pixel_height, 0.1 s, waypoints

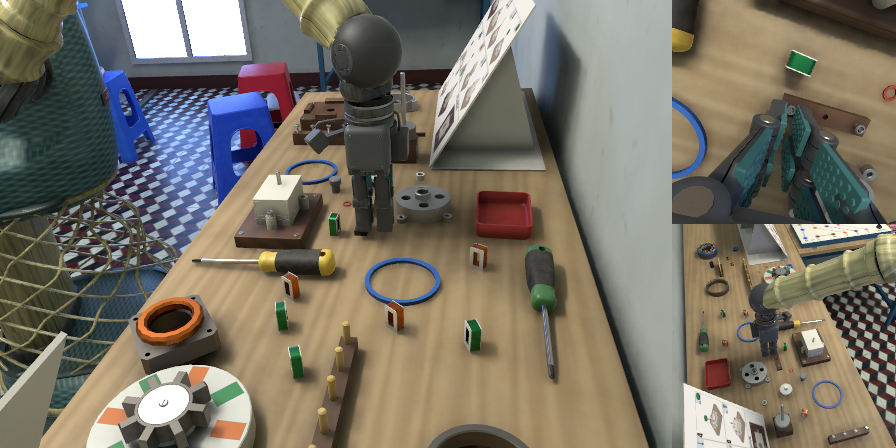R 23 395 683, 0 100 0, 19 0 98, 8. Camera 423, -4 51 86, 100 8 0

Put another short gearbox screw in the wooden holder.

R374215028500502500509
